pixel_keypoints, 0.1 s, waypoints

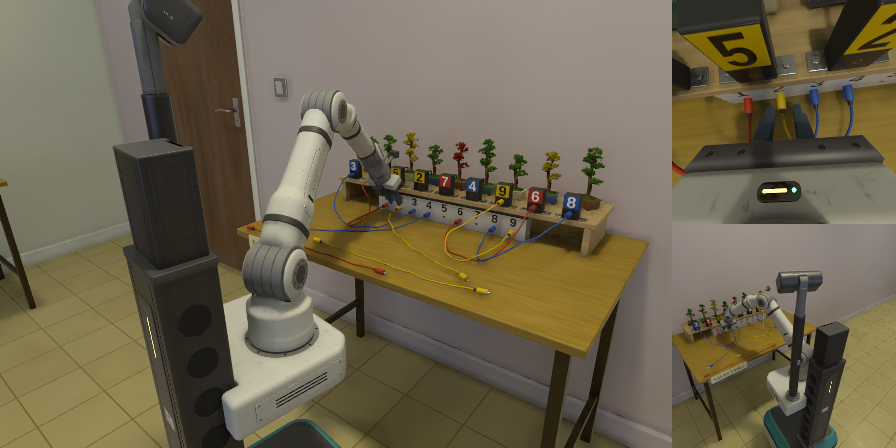R 205 -81 1590, 43 60 67, 72 22 -66, 26. Base. Camera 568, -4 -93 -36

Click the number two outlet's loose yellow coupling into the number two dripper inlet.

R543413472555448469564453464 B501500500
